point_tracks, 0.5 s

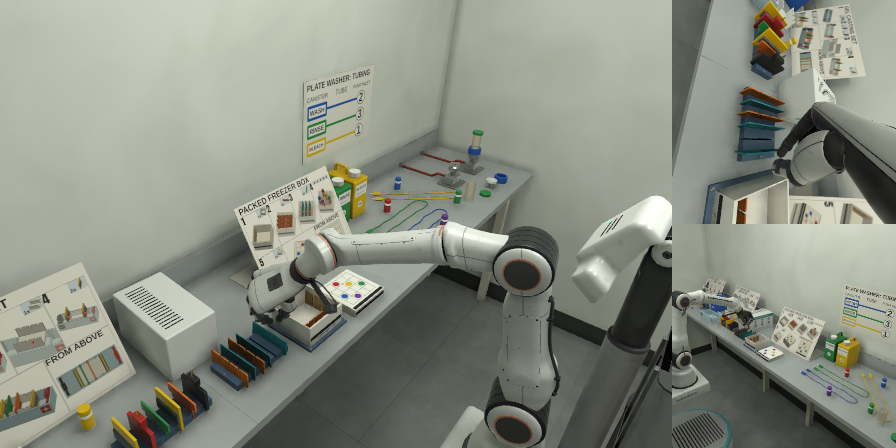R -158 241 1254, -5 55 84, -97 18 -17, 0, tips 21 53 176, 23 80 178, 9 62 106, -14 57 94, -31 56 84. Base. Camera 945, 4 -86 -50
0: (270.3, 297.5, 1.154)
1: (277.1, 316.5, 1.256)
2: (269.3, 318.1, 1.253)
3: (0.021, 0.053, 0.176)
4: (0.023, 0.080, 0.178)
5: (0.009, 0.062, 0.106)
6: (-0.014, 0.057, 0.094)
7: (-0.031, 0.056, 0.084)
base: (0.000, 0.000, 0.000)

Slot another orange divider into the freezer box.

0: (260.6, 303.6, 1.133)
1: (258.2, 323.8, 1.231)
2: (251.0, 326.9, 1.222)
4: (0.023, 0.079, 0.178)
6: (-0.015, 0.057, 0.094)
7: (-0.030, 0.056, 0.084)
